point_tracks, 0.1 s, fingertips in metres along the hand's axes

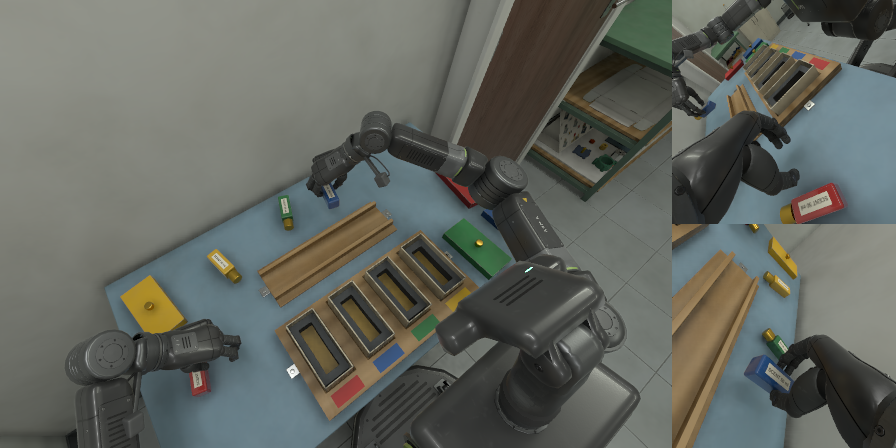R -23 -95 876, -9 30 95, -94 30 -18, 27, tips 15 25 124, 24 67 125, 7 67 125, -10 42 56, -22 42 51. L -239 274 660, 2 53 85, -91 36 -20, 39, tips 15 -20 124, 23 -74 125, 6 -74 125, -10 -40 65, -21 -39 59. Base. Camera 1586, -1 -54 -84
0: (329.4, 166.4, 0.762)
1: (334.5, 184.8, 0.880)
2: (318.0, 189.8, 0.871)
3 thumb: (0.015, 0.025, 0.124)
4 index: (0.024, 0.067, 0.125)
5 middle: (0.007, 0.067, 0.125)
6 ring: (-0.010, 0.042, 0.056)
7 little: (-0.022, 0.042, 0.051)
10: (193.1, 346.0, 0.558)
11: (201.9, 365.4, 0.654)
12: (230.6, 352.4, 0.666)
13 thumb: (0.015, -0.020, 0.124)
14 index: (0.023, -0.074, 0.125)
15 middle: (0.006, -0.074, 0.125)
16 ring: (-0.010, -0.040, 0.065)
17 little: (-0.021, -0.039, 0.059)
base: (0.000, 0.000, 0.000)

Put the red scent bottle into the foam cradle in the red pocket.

0: (335.0, 181.6, 0.732)
1: (336.3, 199.4, 0.849)
2: (324.7, 203.5, 0.842)
3 thumb: (0.017, 0.042, 0.119)
4 index: (0.023, 0.058, 0.123)
5 middle: (0.006, 0.059, 0.122)
6 ring: (-0.011, 0.043, 0.056)
7 little: (-0.021, 0.042, 0.051)
10: (170.0, 350.7, 0.565)
11: (179.6, 369.5, 0.659)
12: (211.3, 356.8, 0.672)
13 thumb: (0.015, -0.018, 0.125)
14 index: (0.023, -0.076, 0.125)
15 middle: (0.006, -0.077, 0.125)
16 ring: (-0.010, -0.040, 0.067)
17 little: (-0.021, -0.039, 0.060)
